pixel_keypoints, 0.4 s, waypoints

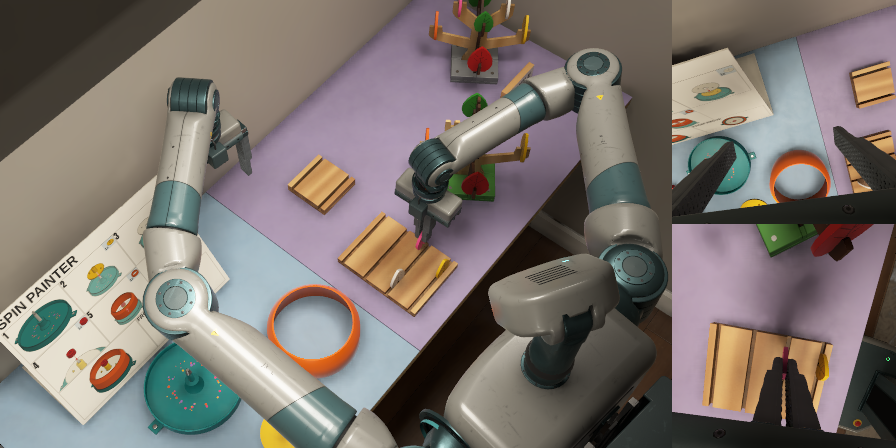R 183 19 1779, 2 51 86, 79 52 -33, 5. L -224 -68 1598, 3 52 86, 75 -58 33, 128. Camera 1636, -3 -51 -86

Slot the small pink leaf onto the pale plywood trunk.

R610336466600390467609393470 L371389500411412500350479500
